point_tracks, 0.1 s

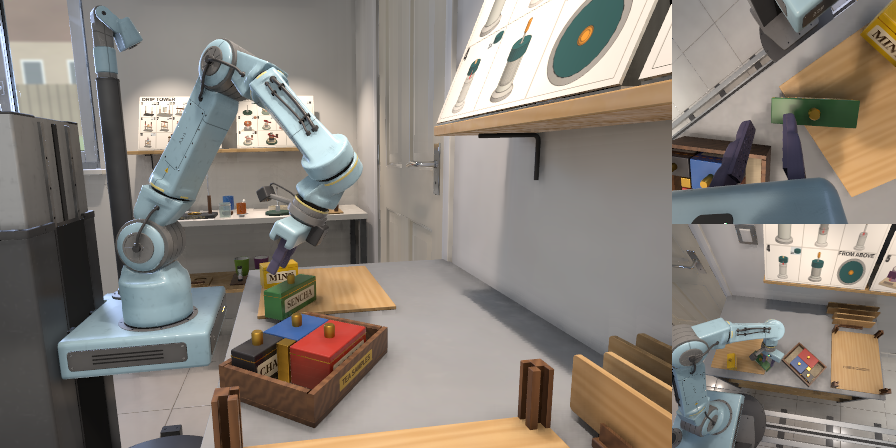R -94 65 738, -46 85 27, 27 -15 95, 34. Base. Camera 291, -2 -99 -16
0: (311.9, 201.4, 0.706)
1: (275.9, 263.6, 0.713)
2: (287.6, 256.4, 0.764)
base: (0.000, 0.000, 0.000)

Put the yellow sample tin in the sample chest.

0: (308.1, 200.6, 0.715)
1: (273.4, 260.9, 0.732)
2: (289.3, 254.3, 0.780)
